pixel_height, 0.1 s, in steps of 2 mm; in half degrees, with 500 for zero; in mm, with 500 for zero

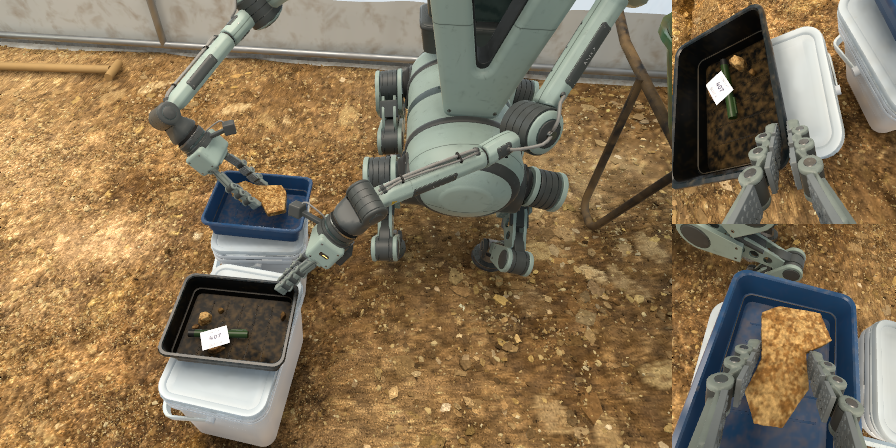R -187 710 710, 65 75 -12, -14 -4 -99, 52. L -103 725 476, -61 78 -13, 12 25 96, 9. Camera 1019, 0 76 65, 100 1 0

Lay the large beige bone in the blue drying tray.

R255197144499500501486 L285281146500500500497
